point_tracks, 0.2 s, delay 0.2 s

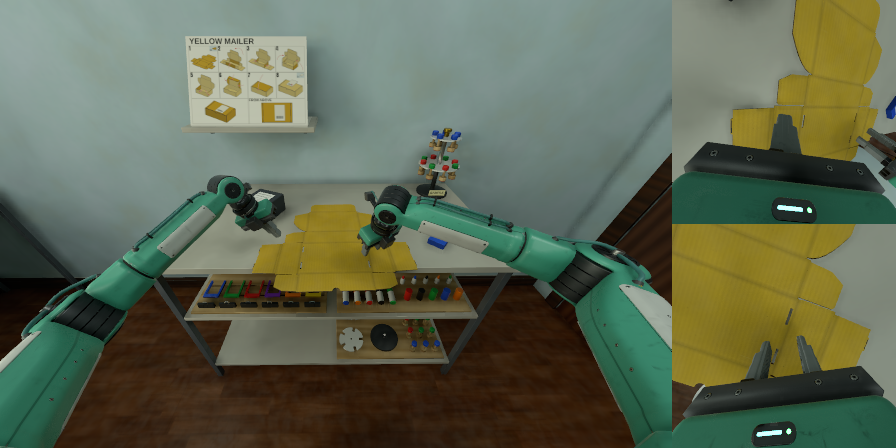R 108 75 686, -11 57 81, 86 -36 37, 38. L -192 29 724, 45 57 69, 89 -35 -29, 0. Base. Head 0 35. Camera 1300, 0 -82 -58
0: (381.1, 225.6, 0.588)
1: (362.6, 251.5, 0.675)
2: (377.7, 243.8, 0.697)
10: (249.2, 209.1, 0.641)
11: (278.2, 230.9, 0.721)
12: (273.2, 233.0, 0.726)
base: (0.000, 0.000, 0.000)
head: (-0.001, 0.610)

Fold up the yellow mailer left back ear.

0: (367.9, 221.7, 0.598)
1: (353.2, 258.1, 0.657)
2: (365.4, 241.2, 0.709)
10: (239.4, 201.1, 0.705)
11: (273.6, 219.9, 0.750)
12: (270.2, 223.5, 0.759)
head: (-0.004, 0.611)
